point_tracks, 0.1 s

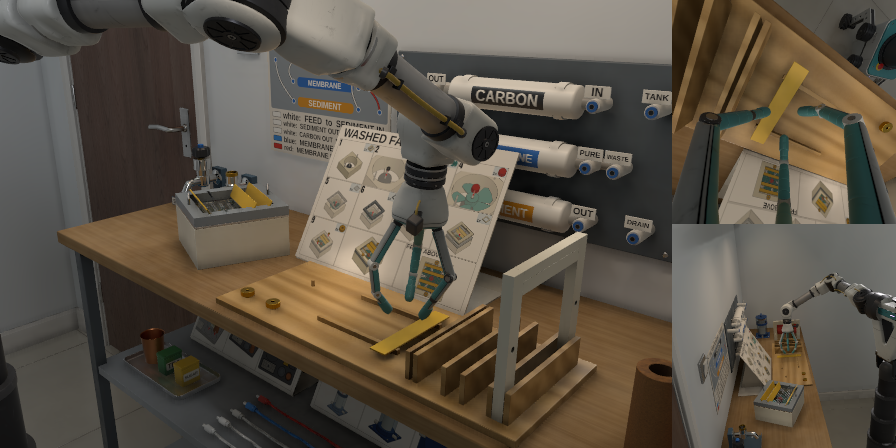R 111 126 1016, -8 91 40, -73 -33 60, 48, tips 0 -30 200, 26 15 200, -27 15 200. Base. Camera 513, -1 -95 -32
0: (415.7, 233.9, 0.968)
1: (423.6, 312.3, 0.995)
2: (389.1, 294.8, 1.037)
3: (0.000, -0.030, 0.200)
4: (0.026, 0.015, 0.200)
5: (-0.027, 0.015, 0.200)
base: (0.000, 0.000, 0.000)

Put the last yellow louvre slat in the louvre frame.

0: (418.7, 240.9, 0.967)
1: (426.3, 319.2, 0.995)
2: (391.9, 301.2, 1.036)
3: (0.000, -0.030, 0.199)
4: (0.027, 0.015, 0.200)
5: (-0.027, 0.016, 0.200)
